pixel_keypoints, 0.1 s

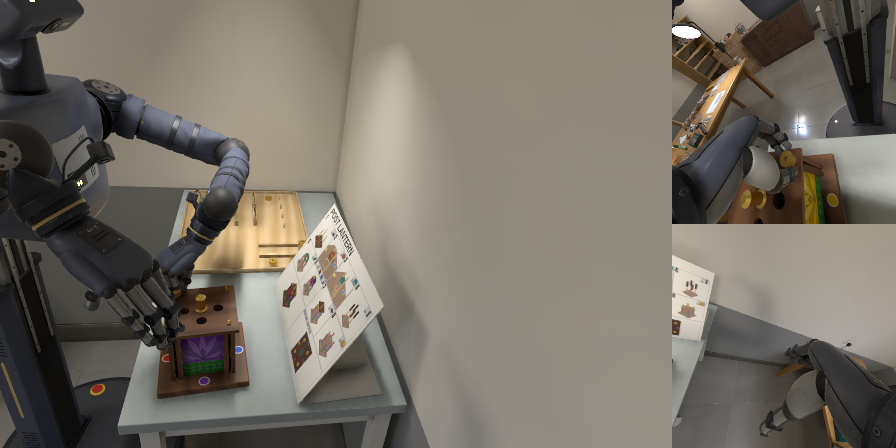R -254 113 549, -11 86 50, 96 23 -18, 96, tips 15 -12 123, 21 106 124, 4 106 125, -13 107 122, -28 104 102. L -356 144 969, -12 86 49, 77 -24 59, 24, tips 16 -27 124, 24 -67 125, 6 -65 125, -10 -41 57, -22 -40 52. Base. Camera 817, 11 -86 -50

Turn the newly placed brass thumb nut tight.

R284513499t500500500 L335528499350591502327602497t500502500i500499500m500498500r500500500l500500500 B500500500
